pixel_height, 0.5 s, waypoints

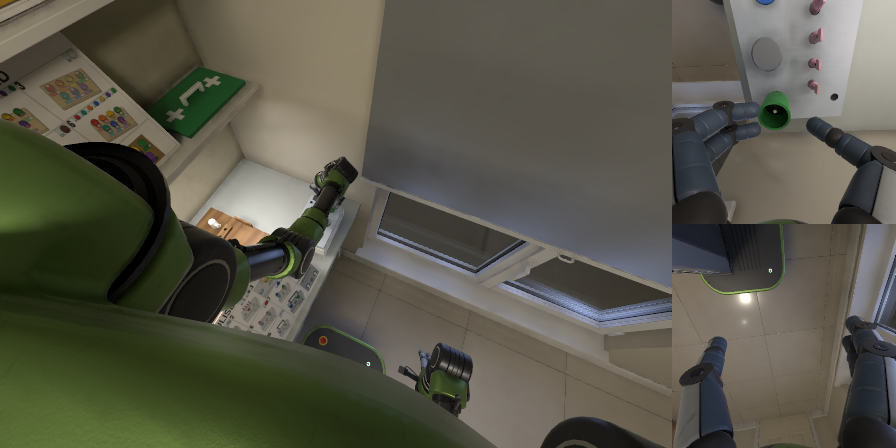R 249 922 -48, 4 99 10, 42 -11 90, 126, tips 0 -75 146, 12 74 147, -12 74 147. L -37 880 572, 0 100 -1, -84 1 54, 45, tips 0 31 130, 12 -31 131, -12 -30 131. Base. Head 25 62. Camera 1040, 0 88 47, 100 0 0

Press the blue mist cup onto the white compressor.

R417378119500500500500i500500500m500500500 L281208205490442494503t500502500i500499500m500499500 E500500
